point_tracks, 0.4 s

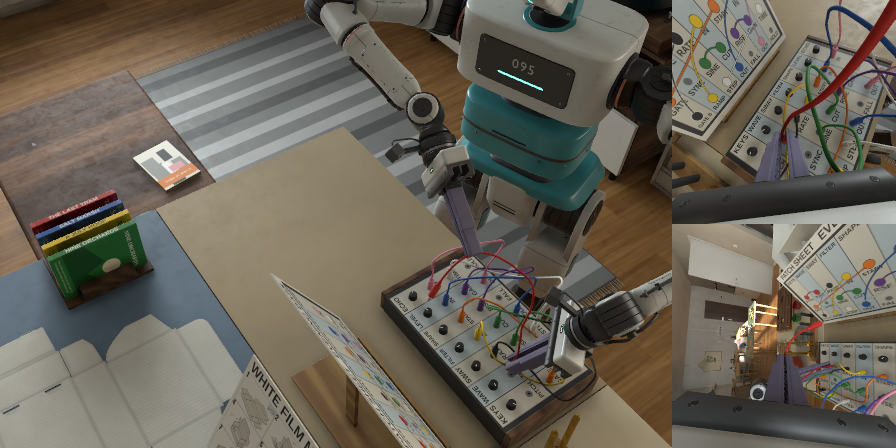R 233 42 1278, 28 93 -22, -15 27 95, 2. L 339 264 1415, -48 45 75, 32 -71 63, 11. Base. Camera 1325, 0 -67 -75
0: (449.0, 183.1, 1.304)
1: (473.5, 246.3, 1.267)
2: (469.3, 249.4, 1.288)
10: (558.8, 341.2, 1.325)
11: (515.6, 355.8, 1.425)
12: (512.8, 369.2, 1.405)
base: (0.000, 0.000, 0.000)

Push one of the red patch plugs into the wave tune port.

0: (449.1, 183.1, 1.304)
1: (473.3, 246.5, 1.268)
2: (469.5, 249.3, 1.287)
10: (560.8, 337.1, 1.330)
11: (517.2, 354.3, 1.427)
12: (515.4, 362.9, 1.414)
